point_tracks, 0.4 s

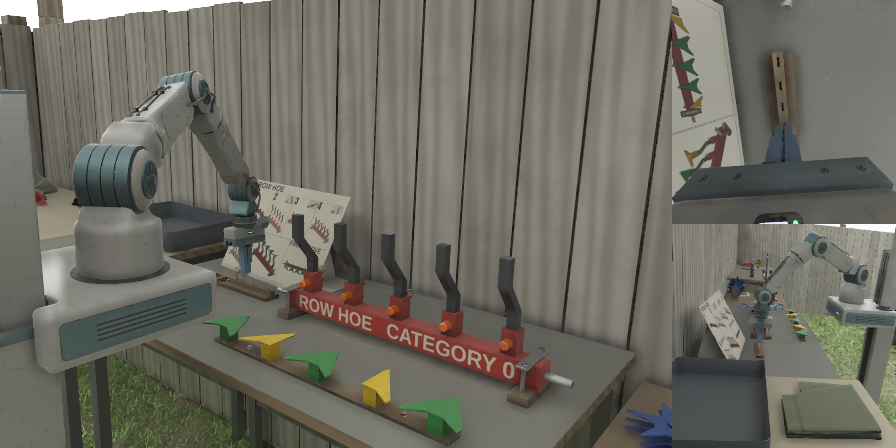R -251 124 1653, 0 98 19, -65 15 -74, 1. Base. Camera 552, 2 -98 -22
0: (243.5, 225.3, 1.630)
1: (247.7, 266.8, 1.661)
2: (241.8, 268.3, 1.645)
base: (0.000, 0.000, 0.000)

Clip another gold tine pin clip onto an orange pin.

0: (244.1, 217.8, 1.625)
1: (248.1, 259.6, 1.655)
2: (242.5, 261.0, 1.641)
